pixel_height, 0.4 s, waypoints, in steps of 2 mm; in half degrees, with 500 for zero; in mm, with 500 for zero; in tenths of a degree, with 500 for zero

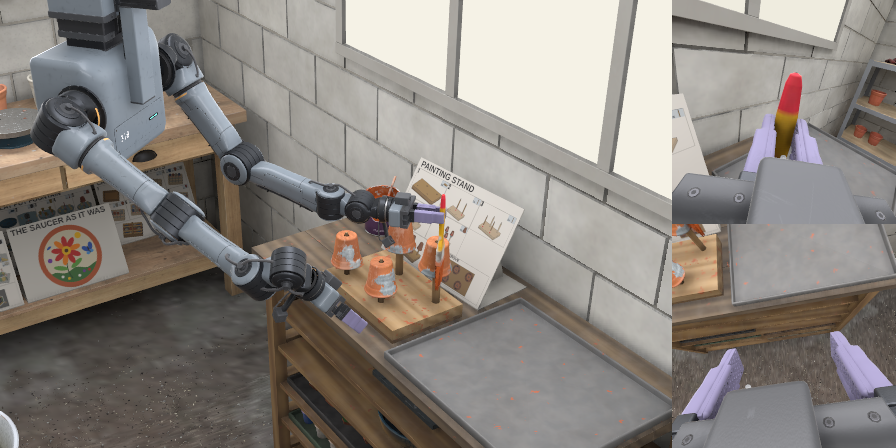R 9 1124 1652, 54 76 35, 55 0 -84, 94. L 250 1120 2080, 96 -2 -29, -29 -1 -96, 20. Base. Camera 2300, 0 48 88, 100 1 0

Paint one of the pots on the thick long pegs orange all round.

R345312589500500500500 L440192618500500500480 B500500500
